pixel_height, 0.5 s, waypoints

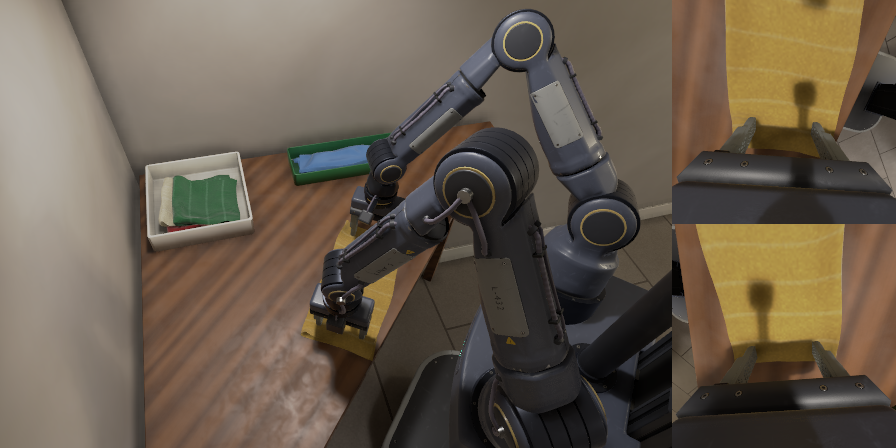R 120 875 661, -2 100 -6, -95 0 31, 80. L 45 875 432, 3 99 10, 95 0 -31, 79. Base. Camera 889, 3 78 62, 100 -4 0

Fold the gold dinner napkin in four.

R352223012500476500501 L343314012500475500501 B500500500
